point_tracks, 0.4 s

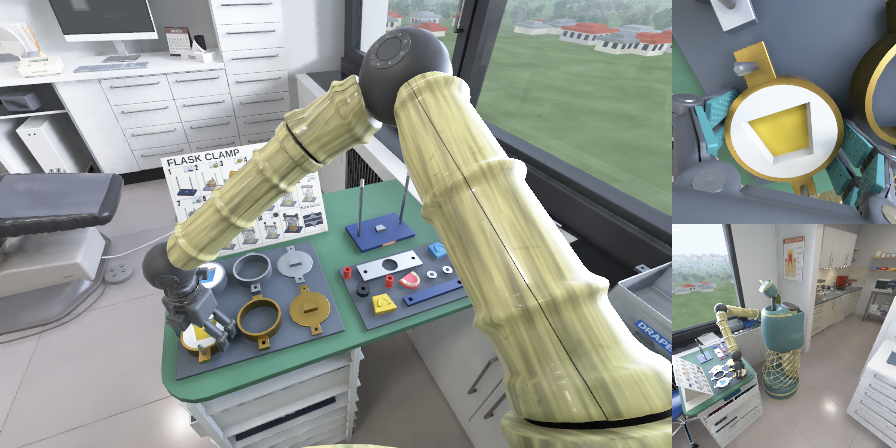R -293 248 688, -1 76 65, 95 20 -23, 99. Base. Head -5 40. Camera 656, 0 -76 -64
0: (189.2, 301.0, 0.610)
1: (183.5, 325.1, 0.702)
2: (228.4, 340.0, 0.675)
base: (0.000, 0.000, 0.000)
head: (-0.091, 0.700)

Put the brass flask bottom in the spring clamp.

0: (185.5, 292.3, 0.592)
1: (182.0, 318.7, 0.683)
2: (224.1, 332.5, 0.658)
head: (-0.093, 0.700)
